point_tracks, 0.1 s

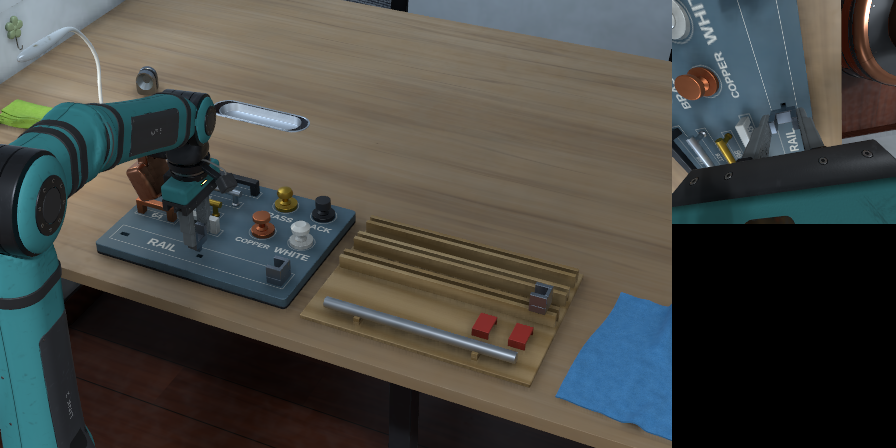R -236 13 1902, 2 81 58, -43 53 -73, 35. Camera 1935, -2 -81 -58
0: (189.3, 171.4, 1.832)
1: (204.2, 222.3, 1.922)
2: (187.3, 239.6, 1.882)

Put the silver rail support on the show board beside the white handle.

0: (189.4, 173.6, 1.834)
1: (202.8, 225.8, 1.920)
2: (188.8, 240.1, 1.887)
